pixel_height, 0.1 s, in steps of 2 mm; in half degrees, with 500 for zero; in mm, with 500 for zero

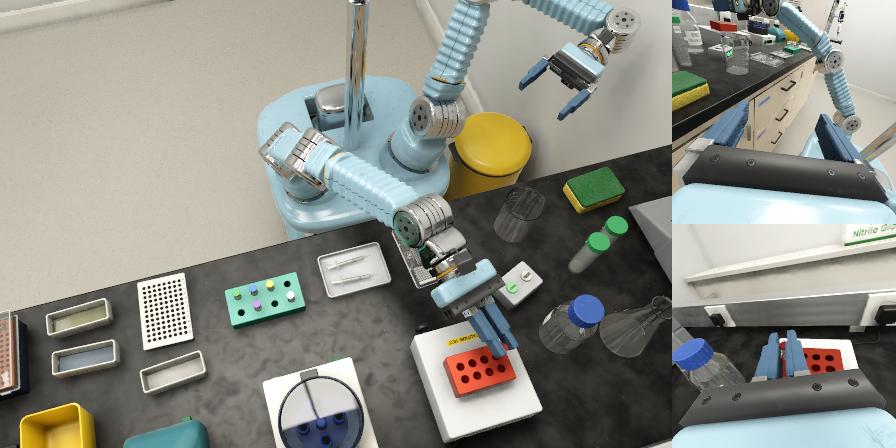R 252 852 240, 51 22 -83, -85 0 -52, 11. L 432 939 784, -75 20 -64, -65 0 76, 94. Camera 1912, 0 89 46, 100 0 0

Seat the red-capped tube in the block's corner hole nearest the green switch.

R503345530500500500497 L543097487500500500500
